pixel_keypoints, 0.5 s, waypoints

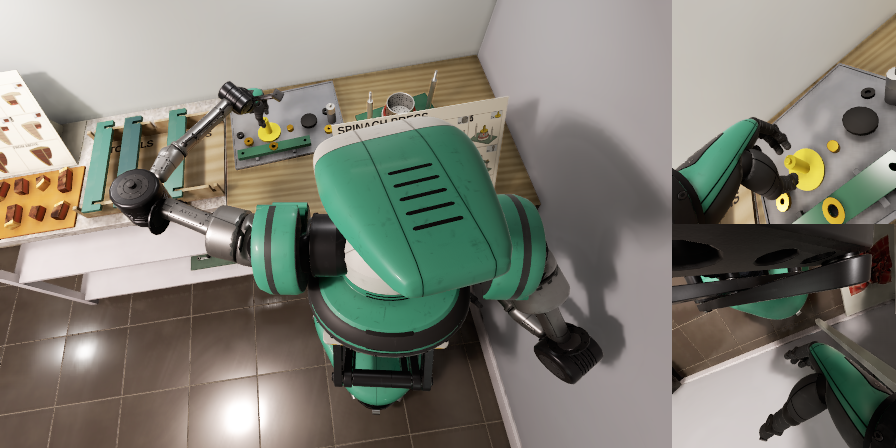R 389 223 1021, 59 80 10, -14 -2 99, 96, tips 15 -12 123, 21 106 124, 4 106 125, -13 107 122, -28 104 102. L -225 -330 1071, 8 40 92, 8 91 -40, 36, tips 15 -22 124, 24 -72 125, 6 -72 125, -10 -40 66, -22 -39 60. Base. Camera 1778, -8 -40 -91

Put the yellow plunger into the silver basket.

R607563500 L417303515428352517428338510t500491500i500511501m500510500r500500500l500500500 B500500500
